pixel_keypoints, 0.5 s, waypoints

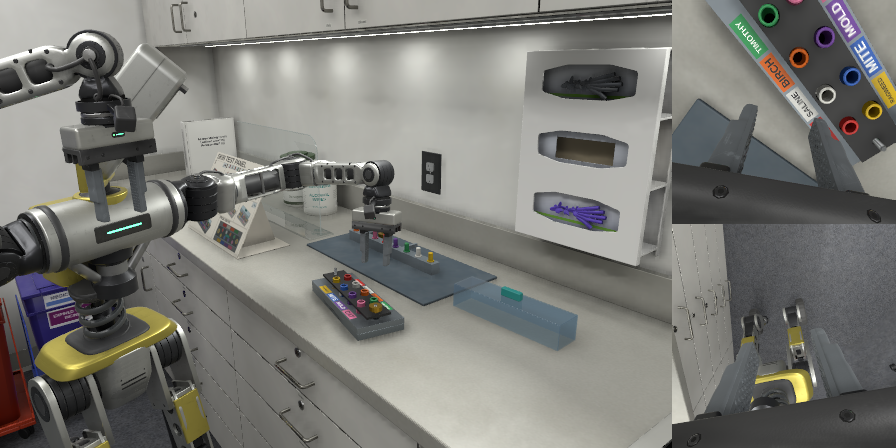R -306 -23 770, 4 95 31, -63 26 -73, 47. L 96 85 1314, -1 98 21, -87 -11 47, 46. Base. Camera 610, -4 -95 -31

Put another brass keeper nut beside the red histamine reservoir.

R272348500 L537461578527531556552527583 B500500500
